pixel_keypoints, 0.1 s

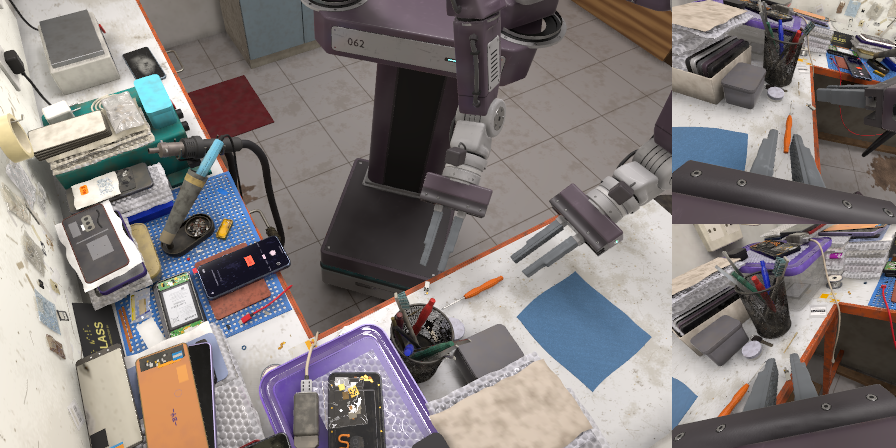R 169 65 799, -30 95 4, -93 -30 22, 19. L 324 68 794, -73 63 27, -45 -74 51, 20. Camera 757, 0 -57 -82

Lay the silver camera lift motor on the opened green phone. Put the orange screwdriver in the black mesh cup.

R617456500 L747492501
